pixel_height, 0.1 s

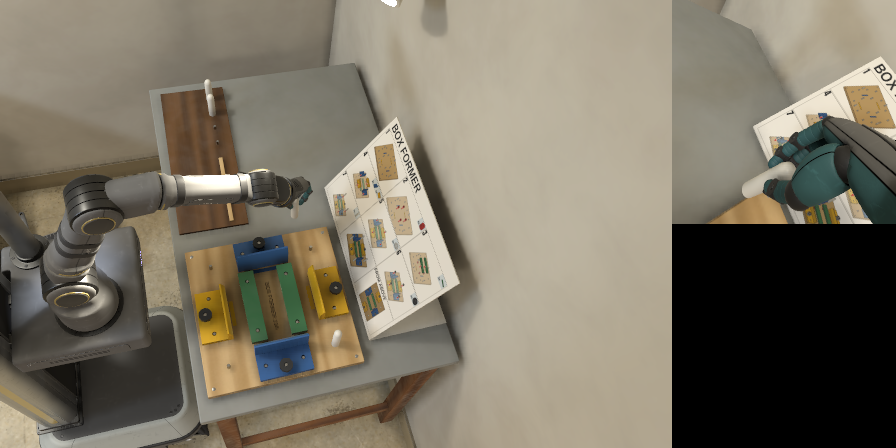R 19 1240 724, 0 100 0, 75 0 67, 10, tips 12 28 104, 20 50 105, 5 52 105. Base. Camera 1375, 8 88 47, 100 -9 0

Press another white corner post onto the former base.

R310227120500500500490t501516495i499492497m500492497 B500500500
